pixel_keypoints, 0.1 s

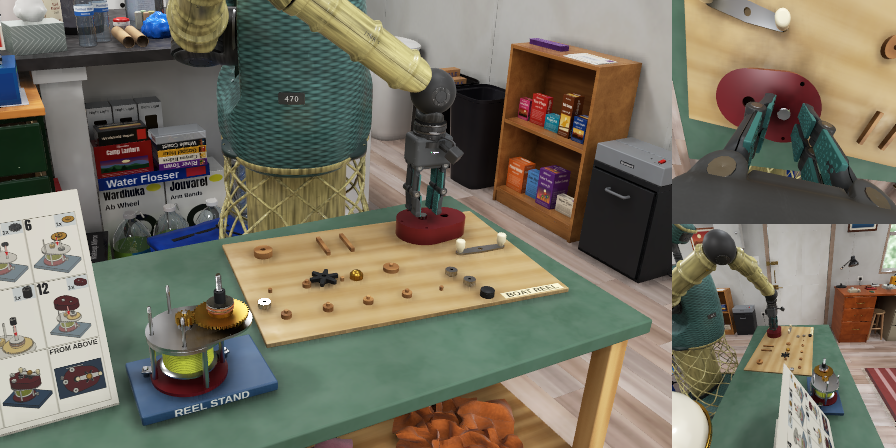R 179 -43 1406, -2 91 42, -94 12 -31, 33. Camera 631, 2 -91 -42

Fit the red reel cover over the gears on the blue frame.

R591393504598473504574478504
